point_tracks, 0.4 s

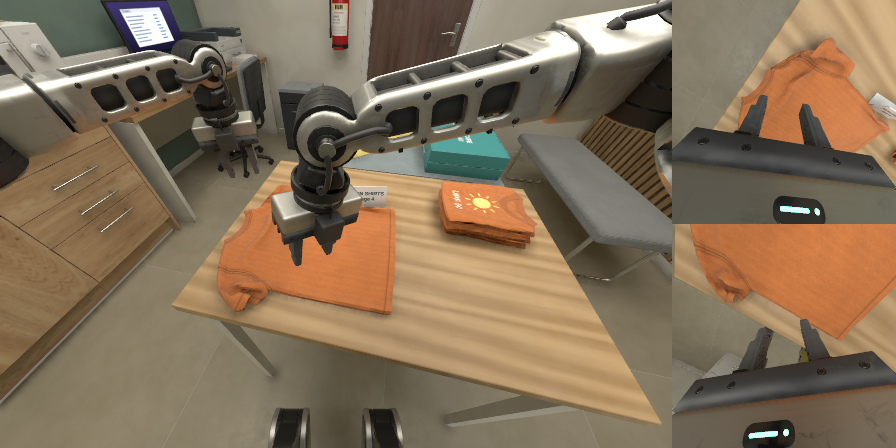R -39 46 372, -15 67 73, 87 -27 42, 45. L -217 -128 527, 2 62 78, 97 -20 14, 45. Base. Head 0 46. Camera 452, 0 -70 -72
0: (317.7, 195.6, 0.285)
1: (292.9, 256.9, 0.359)
2: (328.3, 244.4, 0.386)
10: (221.5, 118.3, 0.433)
11: (256.7, 166.3, 0.532)
12: (228.2, 171.0, 0.522)
base: (0.000, 0.000, 0.000)
head: (0.002, 0.799)

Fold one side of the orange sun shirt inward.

0: (361.0, 201.2, 0.277)
1: (333.6, 269.0, 0.345)
2: (360.2, 247.0, 0.380)
10: (205.7, 119.0, 0.393)
11: (245.3, 170.1, 0.495)
12: (214.4, 179.1, 0.475)
head: (0.000, 0.796)
